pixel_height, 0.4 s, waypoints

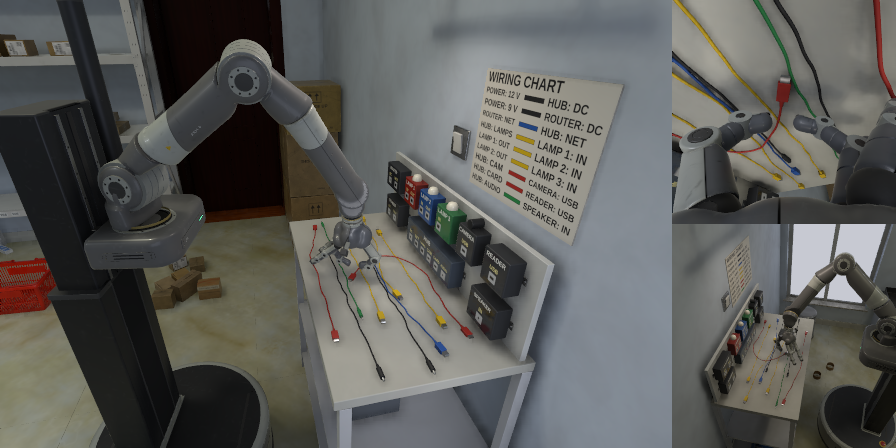R 54 639 978, 6 98 21, -94 -2 35, 25, tips 0 -27 158, 30 126 156, 0 22 160, -30 120 161. Camera 671, 0 45 89, 100 1 0

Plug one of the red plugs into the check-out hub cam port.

R354255067500500500499t500503500i500499501m500500500r500501499
